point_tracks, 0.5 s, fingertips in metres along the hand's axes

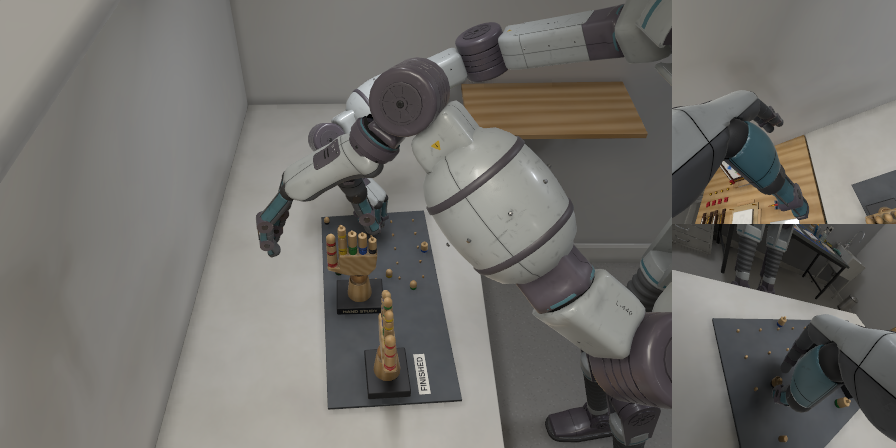R 85 -5 1677, 4 72 69, 74 45 -51, 11, tips 21 36 153, 23 80 154, 9 54 93. L -19 10 921, 5 72 69, 99 -13 6, 119, tips 22 14 152, 30 -130 154, 6 -130 154. Base. Camera 1215, -5 -72 -69
0: (367.8, 185.8, 1.594)
1: (363.5, 218.5, 1.685)
2: (372.5, 223.8, 1.669)
3 thumb: (0.021, 0.036, 0.153)
4 index: (0.023, 0.080, 0.154)
5 middle: (0.009, 0.054, 0.093)
10: (315.7, 164.1, 0.838)
11: (369.8, 223.9, 0.925)
12: (273.0, 236.5, 0.917)
13 thumb: (0.022, 0.014, 0.152)
14 index: (0.030, -0.130, 0.154)
15 middle: (0.006, -0.130, 0.154)
base: (0.000, 0.000, 0.000)

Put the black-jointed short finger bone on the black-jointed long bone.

0: (368.3, 191.4, 1.607)
1: (364.8, 224.1, 1.696)
2: (372.1, 228.3, 1.684)
3 thumb: (0.021, 0.040, 0.153)
4 index: (0.023, 0.076, 0.155)
10: (315.5, 164.2, 0.838)
11: (369.7, 224.0, 0.925)
12: (272.9, 236.6, 0.917)
